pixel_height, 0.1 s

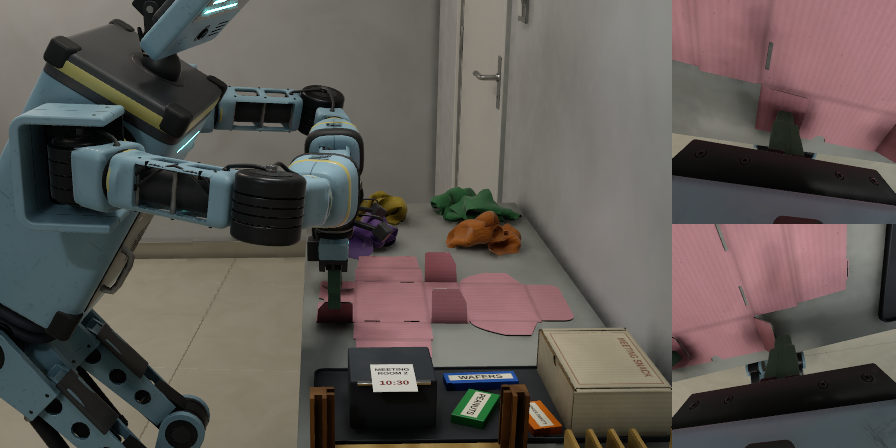R -6 603 1477, 0 100 -1, -3 -1 -100, 0. L -2 642 1683, 1 100 0, -3 0 -100, 0. Base. Camera 662, 0 30 95, 100 0 0

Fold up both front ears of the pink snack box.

R334296056501500500501 L335285007500500501501 B500500500
